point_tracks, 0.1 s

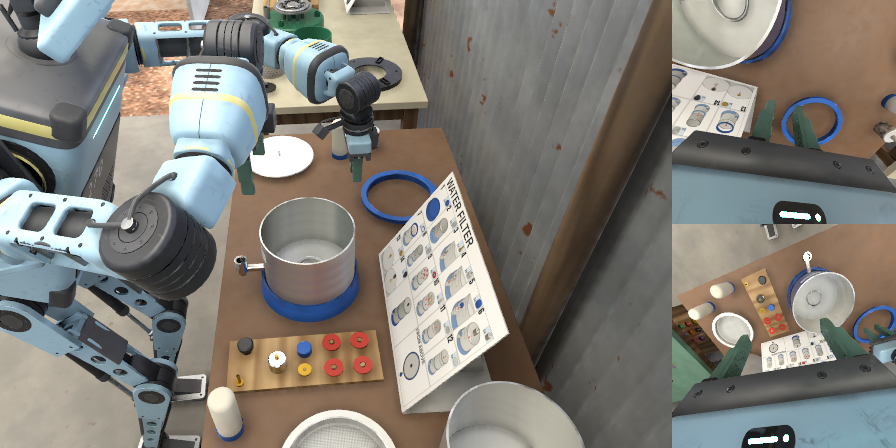R -138 -95 849, 1 72 69, 4 -69 72, 96. L 47 -121 1190, 1 71 70, -11 -70 71, 26. Base. Camera 962, -1 -72 -69
0: (242.5, 102.3, 0.766)
1: (246.5, 188.5, 0.807)
2: (257.7, 145.7, 0.891)
10: (356.1, 127.9, 1.106)
11: (353.6, 165.2, 1.206)
12: (356.2, 177.4, 1.174)
base: (0.000, 0.000, 0.000)

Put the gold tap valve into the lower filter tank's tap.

0: (238.6, 137.1, 0.782)
1: (241.8, 211.2, 0.839)
2: (255.0, 182.2, 0.892)
10: (356.2, 127.7, 1.106)
11: (353.8, 165.1, 1.206)
12: (356.4, 177.3, 1.174)
